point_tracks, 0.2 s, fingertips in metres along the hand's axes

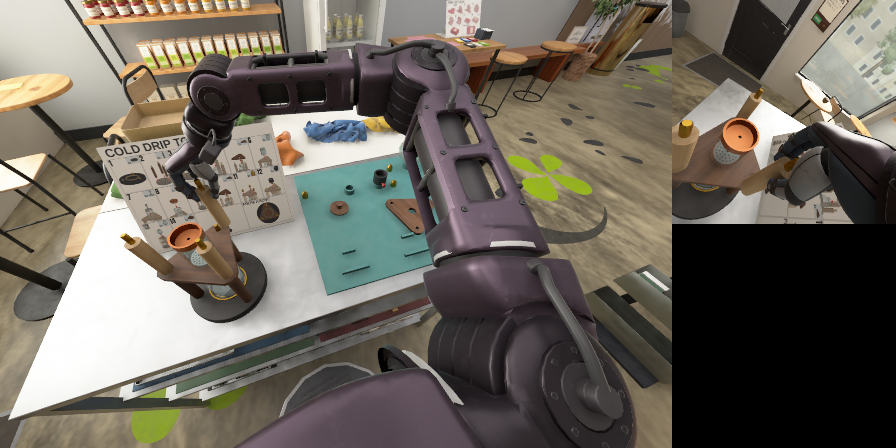R -248 -57 425, 1 63 78, -100 1 0, 18, tips 13 24 104, 20 54 105, 6 55 105, -9 36 47, -18 35 43. Base. Head -28 52. Camera 1395, 0 -62 -78
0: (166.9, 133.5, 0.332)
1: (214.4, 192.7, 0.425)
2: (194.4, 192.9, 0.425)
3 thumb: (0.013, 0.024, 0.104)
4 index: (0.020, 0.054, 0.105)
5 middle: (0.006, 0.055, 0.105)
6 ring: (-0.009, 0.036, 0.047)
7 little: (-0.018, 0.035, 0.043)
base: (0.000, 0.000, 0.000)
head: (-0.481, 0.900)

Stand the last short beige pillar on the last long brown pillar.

0: (149.7, 128.3, 0.328)
1: (197.6, 189.0, 0.422)
2: (185.4, 188.9, 0.422)
3 thumb: (0.013, 0.037, 0.101)
4 index: (0.019, 0.047, 0.103)
5 middle: (0.005, 0.048, 0.103)
